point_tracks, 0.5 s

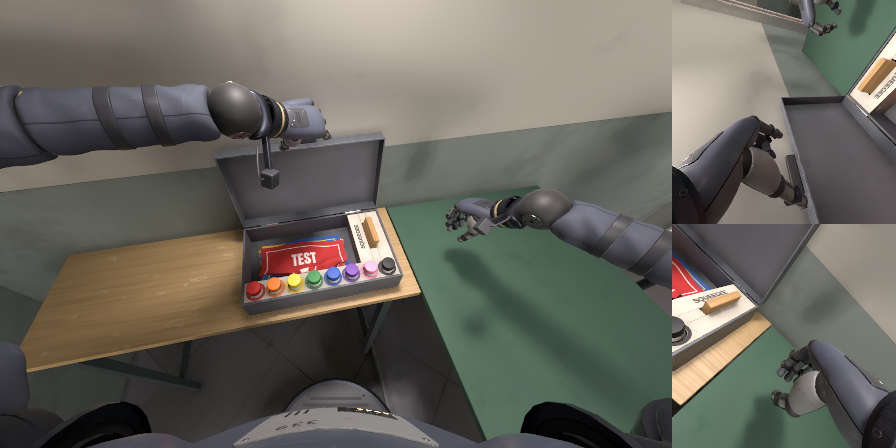R 318 21 654, 0 61 79, -36 -74 57, 20, tips 15 29 124, 21 65 125, 4 64 125, -13 65 121, -28 66 109. L -66 -187 562, -13 -6 99, -96 27 -11, 64, tips 15 8 124, 15 -99 126, 6 -43 74, -10 -40 66, -22 -39 60. Base. Head 0 52. Camera 676, 0 -62 -79
0: (476.3, 199.6, 0.560)
1: (460.9, 236.9, 0.643)
2: (451.1, 225.4, 0.666)
3: (0.015, 0.029, 0.124)
4: (0.021, 0.065, 0.125)
5: (0.004, 0.064, 0.125)
6: (-0.013, 0.065, 0.121)
7: (-0.028, 0.066, 0.109)
10: (306.6, 122.3, 0.443)
11: (287.6, 144.5, 0.557)
12: (323.7, 135.9, 0.566)
13: (0.015, 0.008, 0.124)
14: (0.015, -0.099, 0.126)
15: (0.006, -0.043, 0.074)
16: (-0.010, -0.040, 0.066)
17: (-0.022, -0.039, 0.060)
base: (0.000, 0.000, 0.000)
head: (0.000, 0.907)

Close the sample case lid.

0: (476.2, 199.5, 0.560)
1: (460.8, 236.9, 0.643)
2: (451.0, 225.2, 0.666)
5: (0.004, 0.065, 0.125)
10: (301.3, 120.0, 0.444)
11: (281.4, 135.0, 0.556)
12: (318.5, 130.9, 0.567)
13: (0.015, 0.007, 0.125)
14: (0.015, -0.101, 0.126)
15: (0.006, -0.043, 0.075)
16: (-0.010, -0.041, 0.066)
17: (-0.021, -0.039, 0.059)
head: (-0.003, 0.907)
